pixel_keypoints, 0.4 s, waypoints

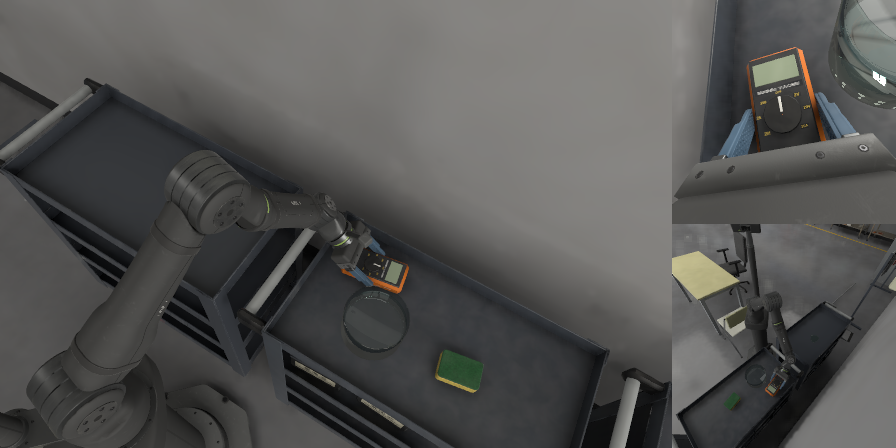R 95 108 1207, 61 61 50, -37 78 -50, 80. Camera 1102, 6 -52 -85

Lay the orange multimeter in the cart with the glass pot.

R508520500544533505528593495
